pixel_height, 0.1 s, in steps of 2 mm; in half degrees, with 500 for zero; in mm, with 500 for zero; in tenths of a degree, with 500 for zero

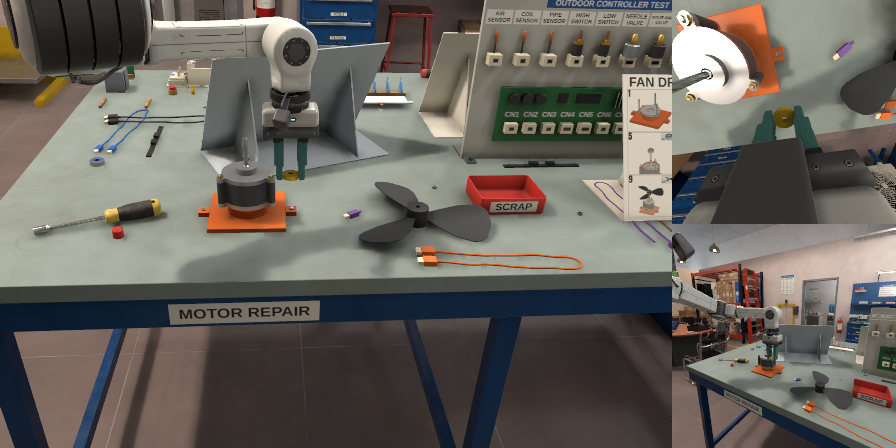R -64 470 981, 0 100 0, 100 0 9, 29. Base. Camera 1479, 2 51 86, 100 -4 0

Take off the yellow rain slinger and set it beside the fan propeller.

R303194485500500500471 B500500500
